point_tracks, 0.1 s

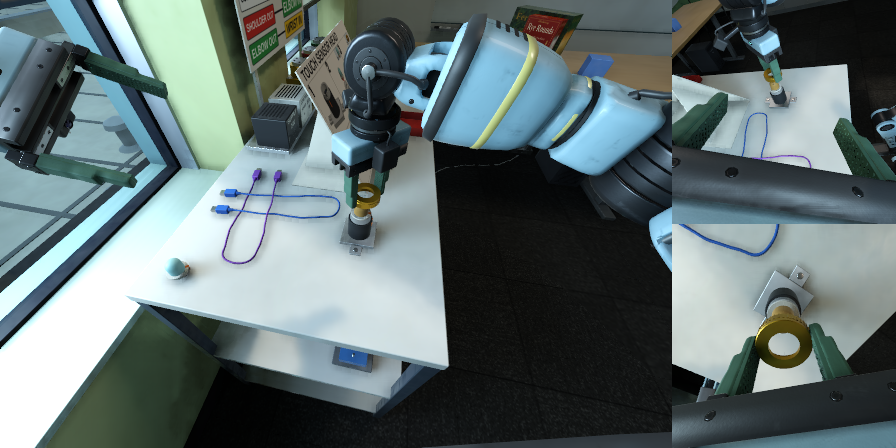R 52 -54 457, 0 66 75, 83 -42 36, 51. L -225 -107 295, 90 21 37, -12 96 -27, 110. Base. Camera 427, 0 -66 -75
0: (371.5, 129.2, 0.367)
1: (348.1, 200.2, 0.444)
2: (380.0, 185.2, 0.470)
10: (-8.4, 86.8, 0.251)
11: (118.5, 181.6, 0.278)
12: (155.2, 83.5, 0.313)
base: (0.000, 0.000, 0.000)

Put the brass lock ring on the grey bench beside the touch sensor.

0: (387.1, 140.5, 0.347)
1: (362.0, 211.6, 0.426)
2: (390.3, 197.5, 0.448)
10: (-8.6, 86.5, 0.250)
11: (118.6, 181.6, 0.277)
12: (155.3, 83.3, 0.312)
